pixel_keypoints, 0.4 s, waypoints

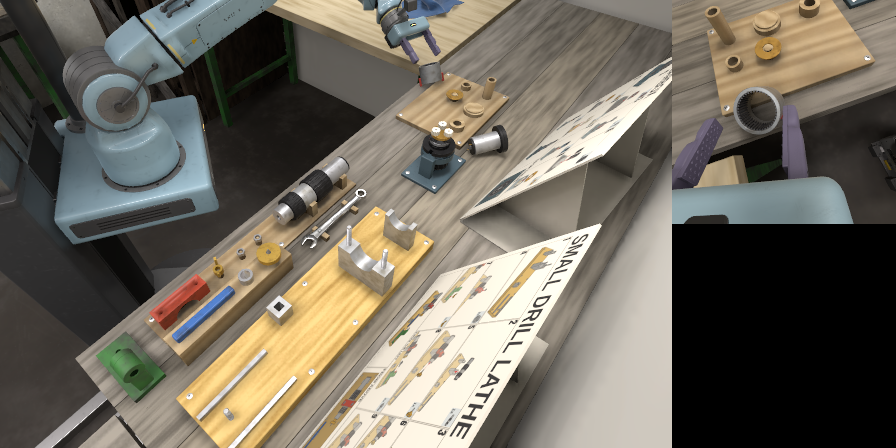R 194 -406 1043, 50 87 -6, -80 43 -43, 65. Base. Camera 636, -2 -62 -78

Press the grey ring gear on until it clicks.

R553191508590246508565259508 B500500500
